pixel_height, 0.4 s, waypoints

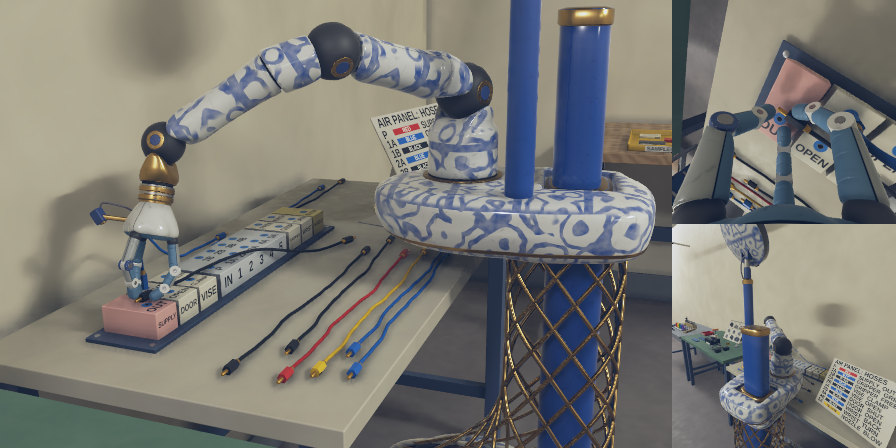R -339 454 1214, -16 93 -32, 40 36 84, 24, tips 0 -20 147, 17 10 146, -17 10 147. Base. Camera 530, -1 27 96, 100 3 0

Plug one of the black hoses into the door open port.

R155291077490504505499t500500500i500500500m500500500 B500500500
